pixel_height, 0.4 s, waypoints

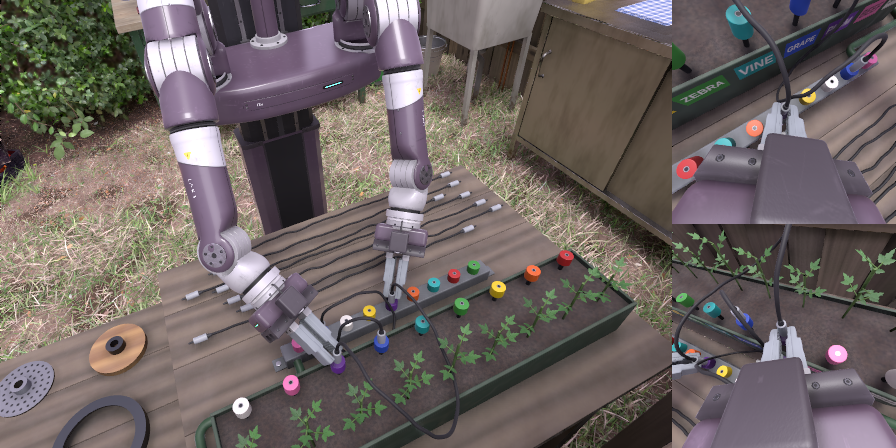R -49 574 301, 67 56 -49, -58 -2 -82, 11. L 67 638 455, -19 73 -66, -96 0 27, 11. Base. Camera 706, -5 70 71, 100 6 0

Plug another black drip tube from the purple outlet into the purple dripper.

R328352125502500502513 L392290067500500500513 B500500500
